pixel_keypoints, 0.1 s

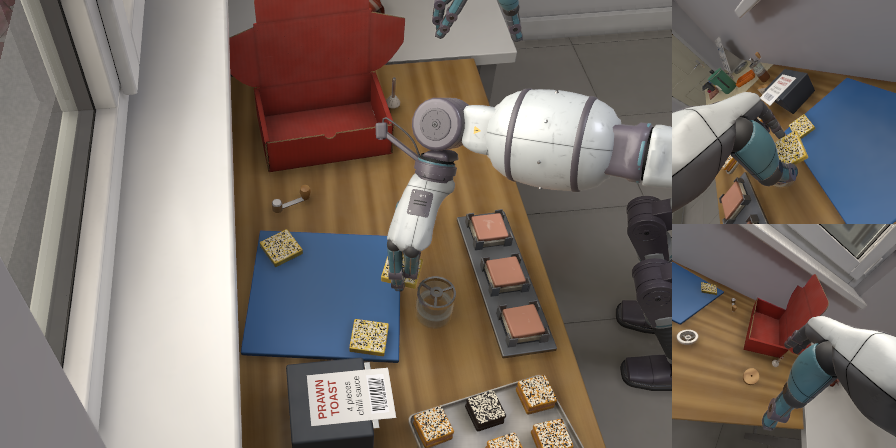R 271 -368 1509, 1 64 77, -99 -10 10, 119, tips 21 -14 152, 30 130 154, 6 130 155. L 115 70 1326, 0 65 76, 28 -73 63, 33, tips 22 -20 153, 22 -94 155, 9 -54 85. Base. Camera 1182, -1 -64 -77

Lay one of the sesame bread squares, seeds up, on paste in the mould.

R649135500677215500604206500 L593490489591549486583574494t500498501i500505500m500500500 B500500500
